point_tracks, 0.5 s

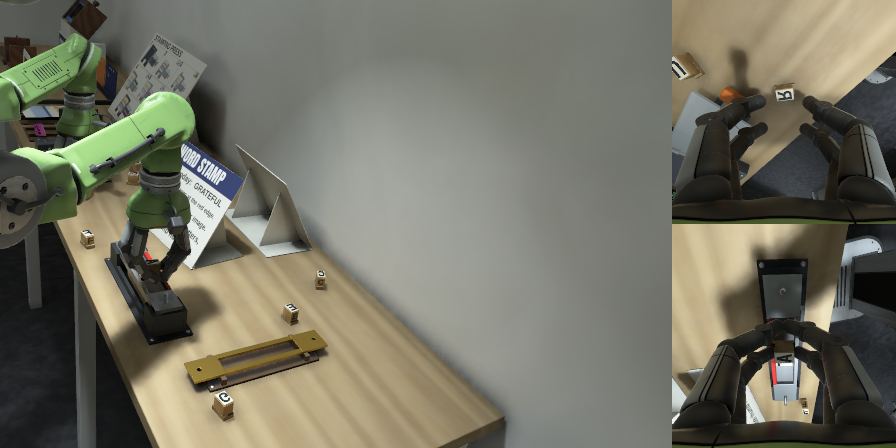R -297 75 933, -18 89 43, -81 11 -57, 0, tips 18 -7 146, 18 6 146, -18 18 147, -18 -18 147. L -572 -119 1269, -17 89 42, -29 36 -88, 40, tips 18 28 147, 18 -28 147, -18 -28 147, -18 28 147. Base. Camera 600, 18 -89 -43
0: (158.3, 203.0, 0.882)
1: (160.9, 267.7, 0.938)
2: (148.8, 269.5, 0.927)
3: (0.018, -0.007, 0.146)
4: (0.018, 0.006, 0.146)
5: (-0.018, 0.018, 0.147)
6: (-0.018, -0.018, 0.147)
10: (79.0, 118.4, 1.218)
11: (70.5, 174.0, 1.242)
12: (89.0, 166.5, 1.295)
13: (0.018, 0.028, 0.147)
14: (0.018, -0.028, 0.147)
15: (-0.018, -0.028, 0.147)
16: (-0.018, 0.028, 0.147)
base: (0.000, 0.000, 0.000)

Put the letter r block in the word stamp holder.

0: (158.0, 205.3, 0.888)
1: (160.7, 269.4, 0.945)
2: (148.5, 271.3, 0.933)
3: (0.018, -0.006, 0.145)
4: (0.018, 0.003, 0.145)
5: (-0.018, 0.012, 0.145)
6: (-0.018, -0.012, 0.145)
10: (78.4, 129.7, 1.228)
11: (72.1, 183.7, 1.258)
12: (86.5, 177.5, 1.299)
13: (0.018, 0.023, 0.145)
14: (0.018, -0.022, 0.145)
15: (-0.018, -0.021, 0.145)
16: (-0.018, 0.022, 0.145)
